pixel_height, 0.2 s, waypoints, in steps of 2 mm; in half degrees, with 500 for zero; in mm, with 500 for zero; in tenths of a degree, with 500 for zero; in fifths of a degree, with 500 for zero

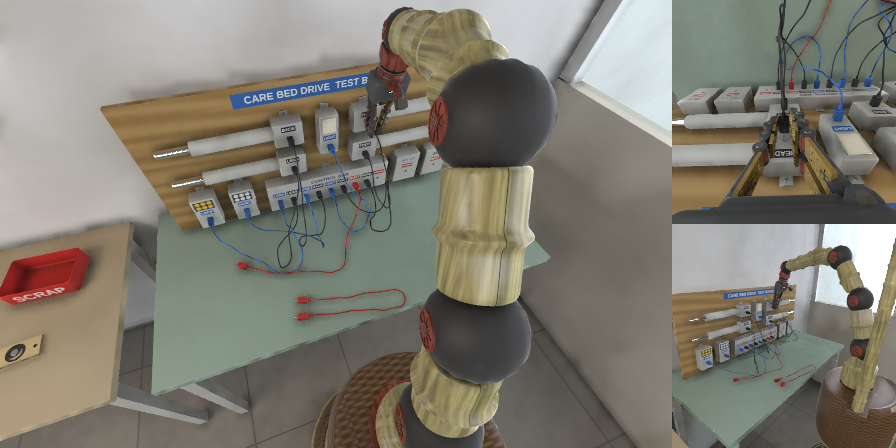R 112 499 743, -9 96 26, -94 0 -33, 17. Base. Head -19 52. Camera 1648, 0 79 61, 100 0 0

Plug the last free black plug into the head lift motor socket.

R371123574499501500483 B500500500 E500500
